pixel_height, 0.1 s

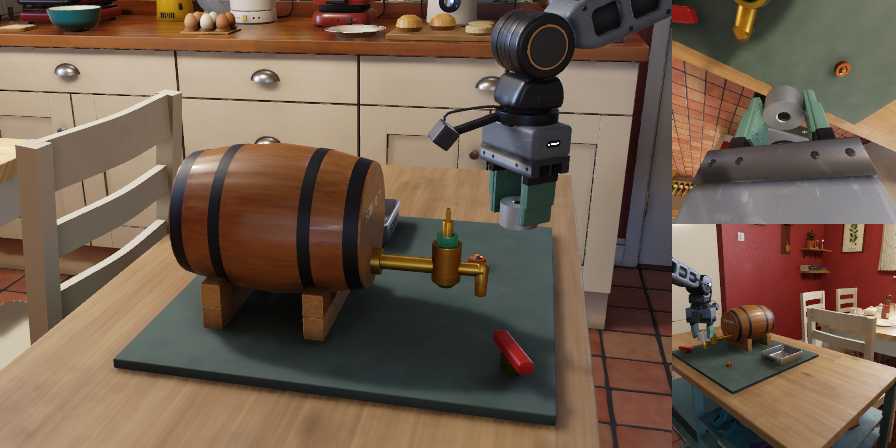R 212 306 850, 0 100 -1, -43 1 90, 45. Camera 438, 0 36 93, 100 1 0

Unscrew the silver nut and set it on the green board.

R521235094500528500488
